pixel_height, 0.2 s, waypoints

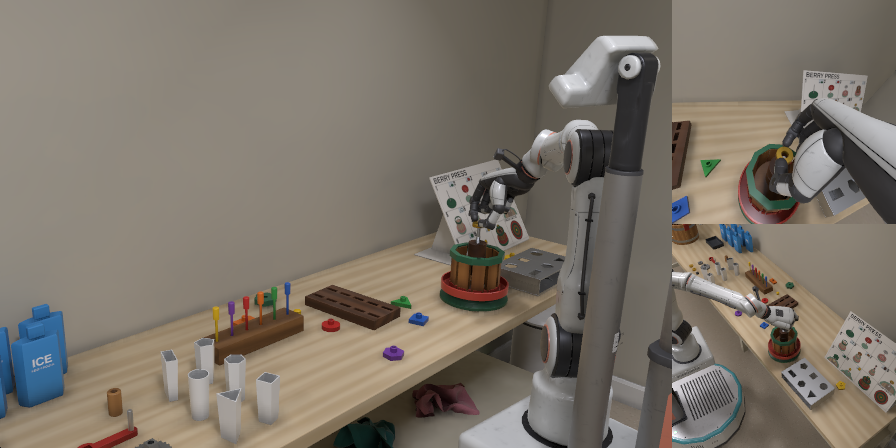R 385 522 1737, -36 93 -3, -18 -4 98, 14, tips 24 40 155, 25 88 157, 9 63 93, -14 60 83, -31 58 76. Base. Camera 734, 1 29 96, 100 -2 0

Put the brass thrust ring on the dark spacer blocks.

R476228202500500500486t500504498i501496498m500500500r500500500l501500500
